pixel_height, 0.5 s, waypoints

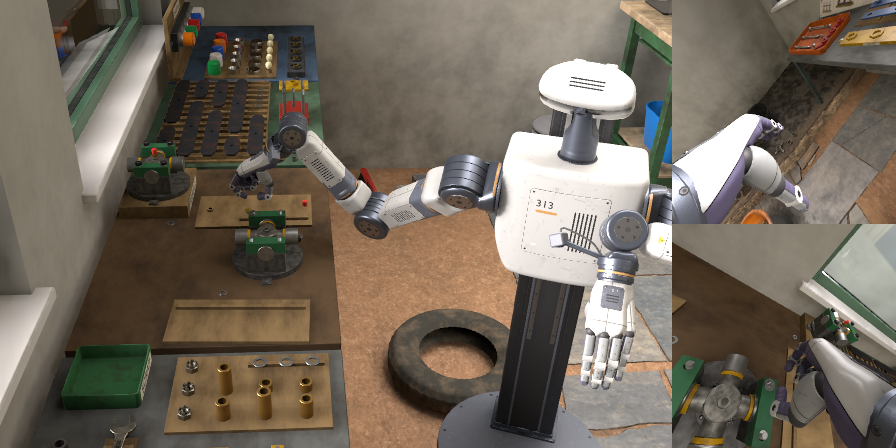R -204 946 1648, -1 100 -3, -98 0 21, 14, tips 18 27 106, 18 68 107, 6 44 69, -10 41 60, -22 40 54. L 442 865 974, 0 100 0, 32 0 95, 96, tips 15 12 123, 21 -106 124, 4 -106 125, -13 -107 122, -28 -104 102. Base. Camera 1085, 0 52 85, 100 -1 0

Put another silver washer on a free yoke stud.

R252195151500500500501t500499500i499500500m500499505r500499504l500499504 L589356220 B500500500
